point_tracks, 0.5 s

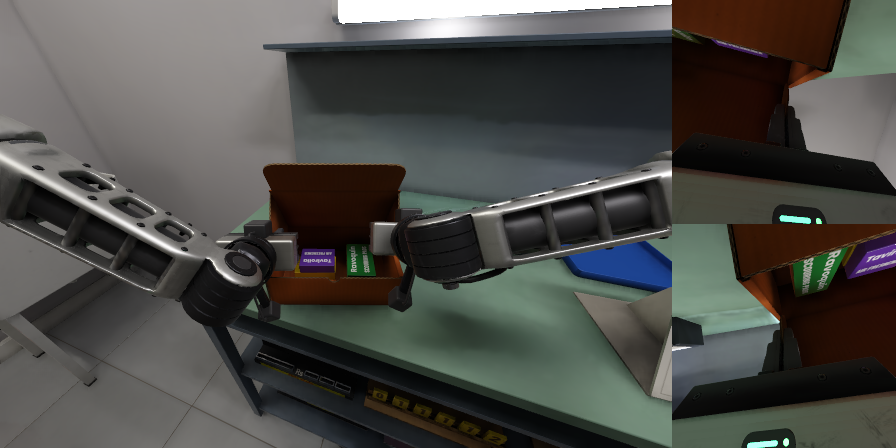R 110 21 436, 2 -1 100, -100 -3 2, 2. L -116 20 438, 0 -22 98, -100 1 0, 2. Base. Head 1 34. Camera 1248, 0 -83 -56
0: (411.7, 238.6, 0.316)
1: (397.5, 234.1, 0.436)
2: (386.0, 233.8, 0.436)
10: (253.8, 255.3, 0.321)
11: (269.9, 233.5, 0.438)
12: (281.1, 233.4, 0.438)
base: (0.000, 0.000, 0.000)
head: (0.026, 0.599)

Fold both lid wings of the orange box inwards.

0: (411.6, 239.2, 0.317)
1: (401.5, 234.7, 0.436)
2: (381.8, 234.1, 0.437)
10: (253.8, 255.2, 0.321)
11: (270.8, 233.7, 0.438)
12: (281.0, 233.6, 0.438)
head: (0.024, 0.599)
